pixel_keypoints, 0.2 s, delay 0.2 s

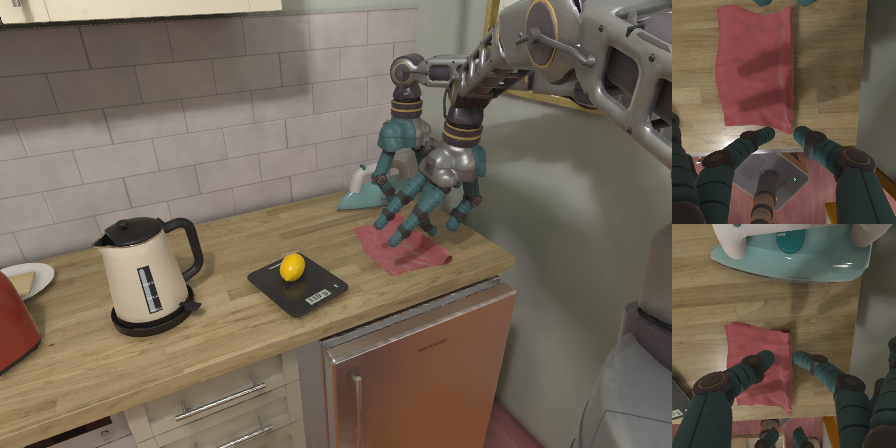R 195 -91 1252, 2 88 48, 93 -19 31, 30, tips 0 -31 232, 37 164 206, 0 28 235, -37 164 207. L 274 1 1082, -2 81 58, 93 -20 32, 31, tips 0 31 232, 37 -164 206, 0 -28 234, -37 -164 207. Camera 640, -3 -88 -48

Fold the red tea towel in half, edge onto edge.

R568404508558462507573459508t500500500i500500500m500500500r500499501 L616447511616503511597510508t500501500i500501500m500499500r500500500
